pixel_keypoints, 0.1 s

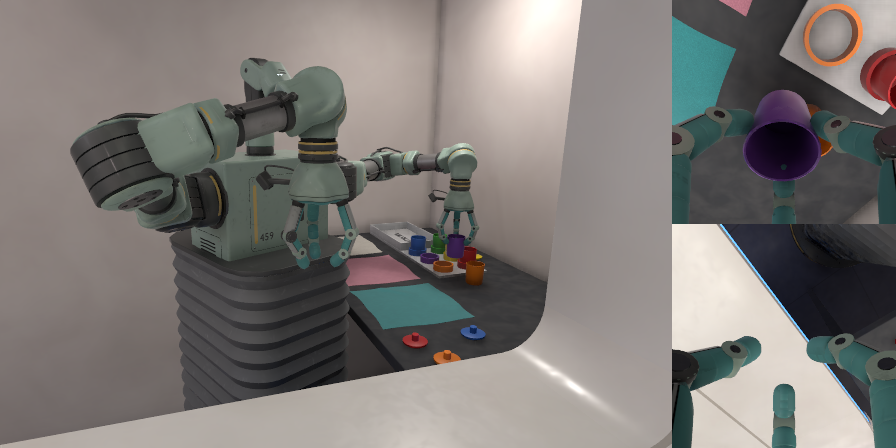R -28 50 735, -1 97 24, 74 -16 65, 39, tips 0 -28 146, 24 14 146, -24 14 146. L 362 44 1402, -1 97 23, 21 -23 95, 48, tips 0 30 146, 29 -17 146, -28 -16 146. Base. Camera 1396, 1 -97 -24

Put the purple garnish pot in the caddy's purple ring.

R481433500467552500495540500t500500500i500500500m500500500 L611456542609509536609516548t500492497i490506497m509505497 B500500500
